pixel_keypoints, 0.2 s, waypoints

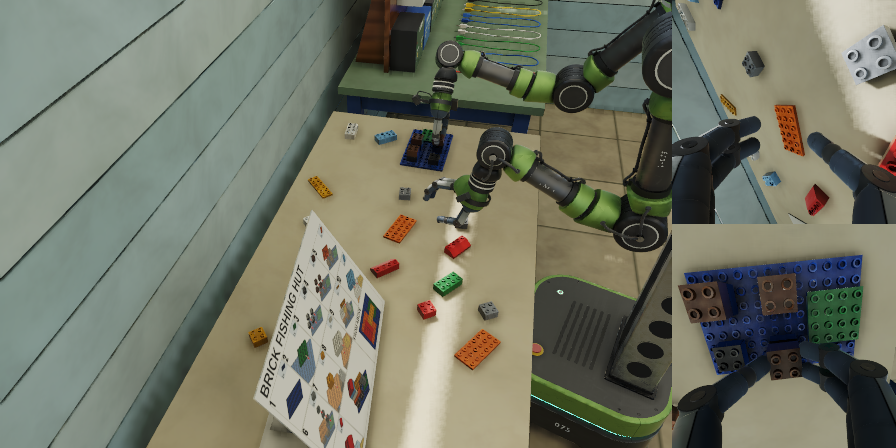R 306 -262 1643, 6 70 71, 32 -69 65, 26, tips 0 -21 144, 12 22 146, -12 22 146. L 251 -42 1372, -56 26 79, 42 91 0, 45, tips 0 32 145, 12 -31 146, -12 -31 146. Base. Camera 1724, -4 -74 -67

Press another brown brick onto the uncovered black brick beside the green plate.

R603317500600373503602364497t500520493i500482494m500482494 L637464489605506487587474472t500500500i500500500m500500500 B500500500
